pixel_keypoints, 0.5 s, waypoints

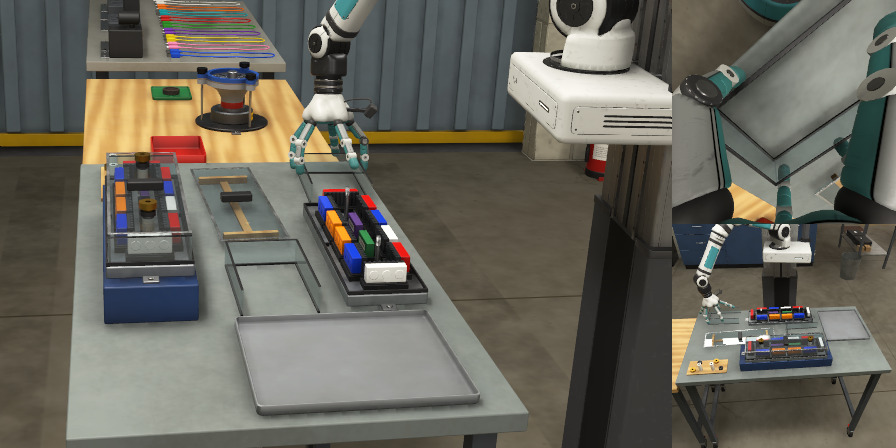R -18 -123 2340, -2 98 17, -99 1 -17, 136, tips 0 -75 147, 113 -37 129, 45 62 147, -45 62 147, -113 -36 129. Base. Camera 1583, 5 -94 -35

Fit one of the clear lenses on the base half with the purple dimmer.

R491325500523410499458411501t500516502i493502506m491487502r510485502l508502506 B500500500
